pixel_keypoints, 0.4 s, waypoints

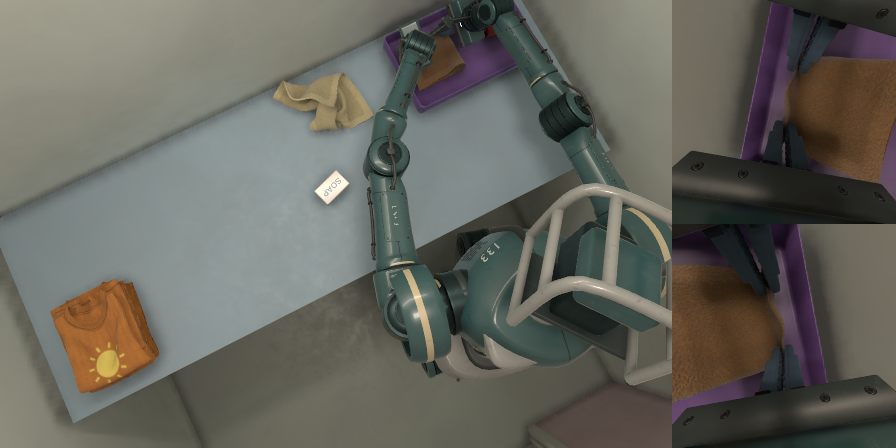R 285 -515 1303, -38 -13 92, -41 -86 -29, 4. L 204 -473 1295, 9 -36 93, 41 86 30, 6. Base. Camera 2061, 0 -13 -99

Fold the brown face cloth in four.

R642195477612213477609194472 L583235475579230473578220474 B500500500
